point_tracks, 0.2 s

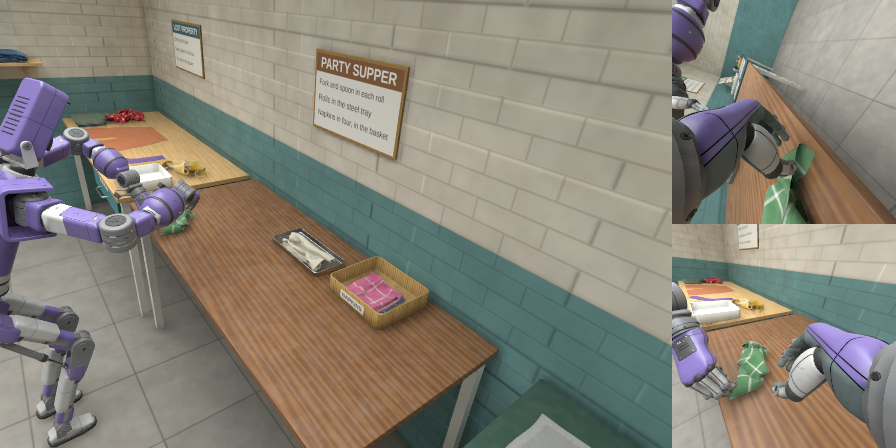R -625 -66 1674, -49 60 63, 29 -57 77, 26, tips 15 26 124, 21 67 126, 4 68 125, -13 68 122. L -772 0 1778, 35 71 61, -46 -44 77, 33, tips 15 -23 124, 21 -71 126, 4 -71 125, -12 -72 121. Base. Camera 937, 7 -88 -46
0: (189.1, 187.5, 1.598)
1: (177.9, 209.9, 1.656)
2: (184.4, 203.7, 1.691)
3: (0.015, 0.026, 0.124)
4: (0.021, 0.067, 0.126)
5: (0.004, 0.068, 0.125)
6: (-0.013, 0.068, 0.122)
10: (138.2, 202.4, 1.704)
11: (155.4, 220.3, 1.798)
12: (157.0, 225.6, 1.757)
13: (0.015, -0.023, 0.124)
14: (0.021, -0.071, 0.126)
15: (0.004, -0.071, 0.125)
16: (-0.012, -0.072, 0.121)
base: (0.000, 0.000, 0.000)

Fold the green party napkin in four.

0: (189.1, 187.6, 1.598)
1: (177.8, 209.9, 1.656)
2: (184.4, 203.7, 1.692)
3: (0.015, 0.025, 0.125)
5: (0.004, 0.067, 0.125)
10: (140.9, 203.1, 1.704)
11: (156.2, 221.5, 1.798)
12: (158.3, 227.2, 1.755)
13: (0.015, -0.021, 0.124)
14: (0.021, -0.073, 0.126)
15: (0.004, -0.073, 0.125)
16: (-0.012, -0.074, 0.121)
